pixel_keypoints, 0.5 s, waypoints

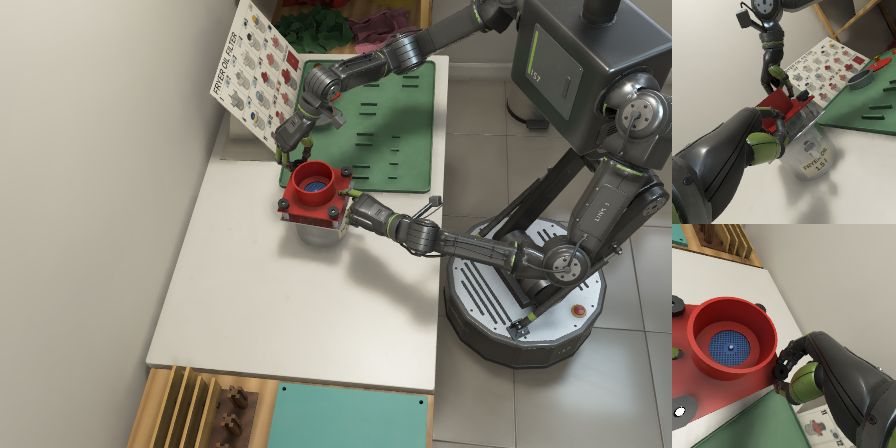R -93 -154 1540, 10 56 82, -87 45 -20, 18, tips 13 32 123, 24 67 126, 5 64 124, -9 40 61, -21 40 56. L 48 -21 1490, -38 19 90, 70 70 15, 0, tips 33 -78 95, 29 -110 121, 5 -40 64, -10 -38 58, -22 -37 55. Base. Camera 2087, -9 -57 -82

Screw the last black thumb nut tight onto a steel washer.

R454359498471410492453406504t500497500i500503500m500503500r500500500l500499499 L540471502522493502517484502t500500500i500509502m500500500r500500500l500500500 B500500500
